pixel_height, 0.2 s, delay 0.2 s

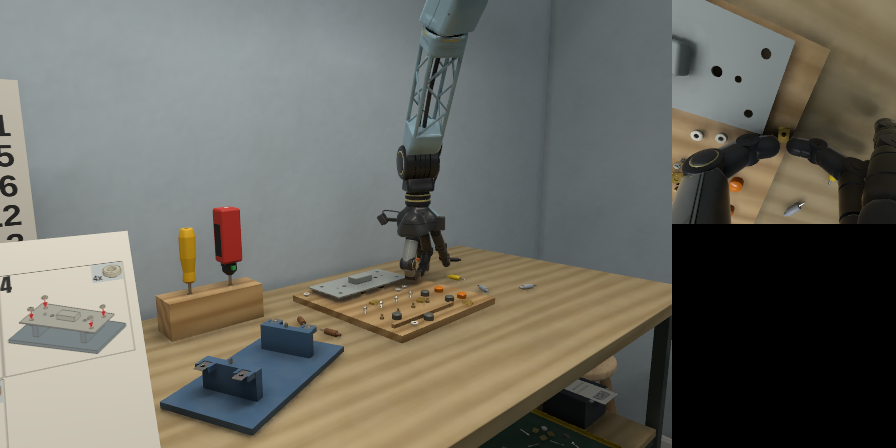R 194 326 1141, 2 100 4, 52 -5 86, 7, tips 0 -17 158, 30 118 163, 0 13 160, -30 118 163. Camera 349, 0 17 99, 100 2 0

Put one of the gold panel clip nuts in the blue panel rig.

R416252083500487500493t500503498i500493505m500496499r500493505
